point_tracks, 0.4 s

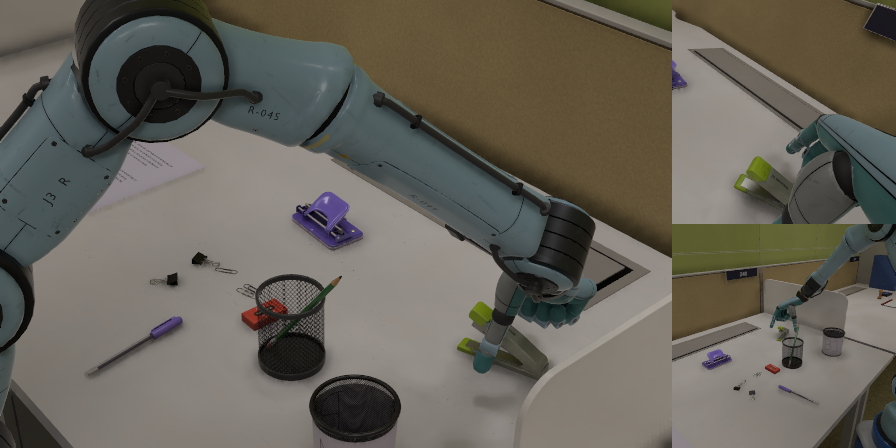R 205 125 1308, -22 74 63, 53 -45 72, 80, tips 18 -11 147, 18 121 149, 8 52 88, -12 48 78, -26 47 70. Camera 1609, 0 -84 -54
0: (542.2, 255.3, 1.232)
1: (489.7, 351.1, 1.272)
2: (524.7, 307.1, 1.344)
3: (0.018, -0.011, 0.147)
4: (0.018, 0.121, 0.149)
5: (0.008, 0.052, 0.088)
6: (-0.012, 0.048, 0.078)
7: (-0.026, 0.047, 0.070)

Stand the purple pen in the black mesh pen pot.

0: (532.6, 186.7, 1.190)
1: (487.6, 285.8, 1.236)
2: (507.3, 250.6, 1.293)
3: (0.018, 0.006, 0.148)
4: (0.018, 0.103, 0.149)
7: (-0.026, 0.047, 0.071)
